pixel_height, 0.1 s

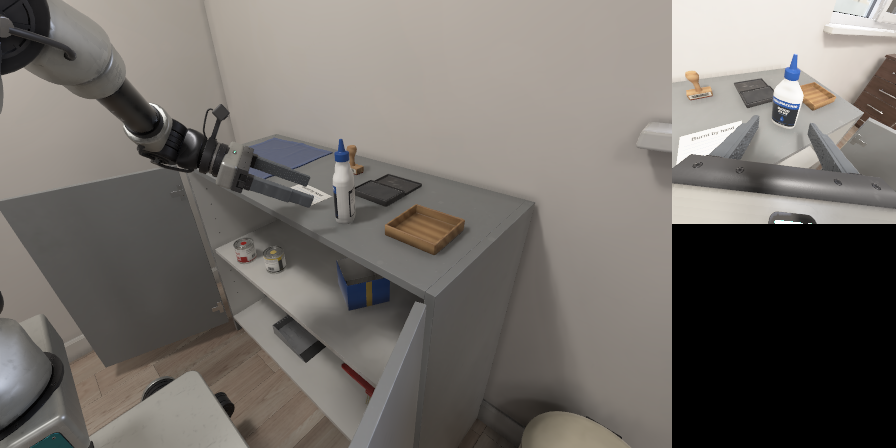R -85 280 621, 87 48 12, 14 1 -99, 91. Camera 730, -4 51 86, 100 7 0

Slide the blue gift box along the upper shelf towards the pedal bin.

R276200429501498503500
